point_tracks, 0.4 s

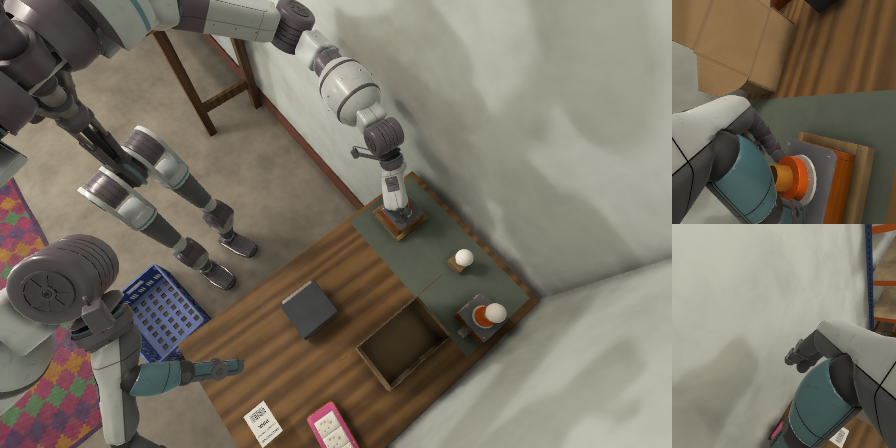R -173 260 482, 76 42 49, -42 90 -12, 119, tips 21 -14 152, 30 130 154, 6 130 155. L 207 -51 1098, 44 30 85, -3 -94 34, 36, tips 21 -19 153, 22 -94 155, 9 -56 79. Base. Camera 1083, 0 -36 -93
0: (111.8, 399.7, 0.423)
1: (230.3, 366.7, 0.491)
2: (182.5, 466.3, 0.473)
3: (0.021, -0.014, 0.152)
4: (0.030, 0.130, 0.154)
5: (0.006, 0.130, 0.155)
10: (390.3, 191.8, 0.997)
11: (401.4, 198.0, 1.108)
12: (403.1, 214.7, 1.089)
13: (0.021, -0.019, 0.153)
14: (0.022, -0.094, 0.155)
15: (0.009, -0.056, 0.079)
base: (0.000, 0.000, 0.000)

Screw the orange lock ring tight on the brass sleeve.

0: (112.3, 399.8, 0.423)
1: (230.7, 366.8, 0.491)
2: (182.9, 466.3, 0.474)
10: (402.3, 196.8, 0.982)
11: (395.9, 199.6, 1.106)
12: (409.5, 213.2, 1.090)
13: (0.022, -0.017, 0.153)
14: (0.022, -0.098, 0.155)
15: (0.009, -0.056, 0.086)
